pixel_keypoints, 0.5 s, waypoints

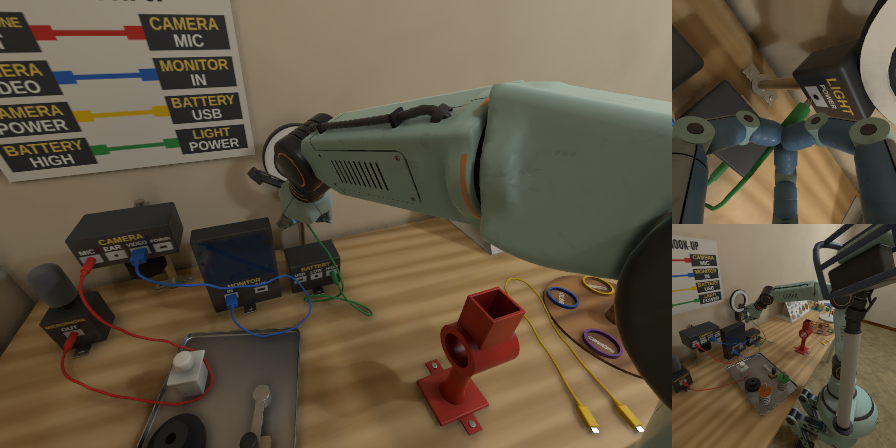R -70 -19 588, -17 28 95, 74 -60 31, 1, tips 0 -9 133, 5 3 130, -8 6 133. Base. Camera 487, 0 -83 -56

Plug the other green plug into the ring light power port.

R472454518465488517470482513t500506496i496497497m508493493 B500500500
